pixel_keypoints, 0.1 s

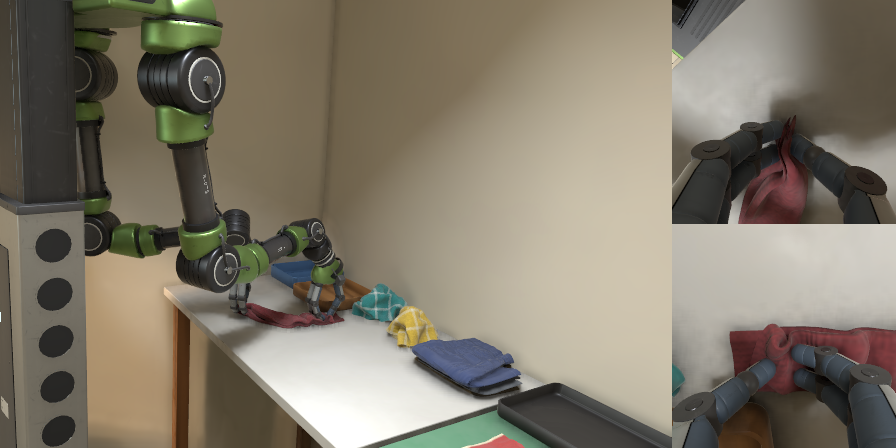R -29 238 1611, -6 98 20, -84 6 -55, 13, tips 0 -16 145, 12 15 147, -12 15 147. L -250 217 1593, -6 98 20, 16 -19 97, 3, tips 0 11 146, 12 -8 148, -12 -8 148. Base. Camera 1376, 6 -98 -20

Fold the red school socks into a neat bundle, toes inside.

R491568500494631501482634499t500499501i500501501m500500500 L401555500401619498400621503t500486493i500512495m500512495 B500500500
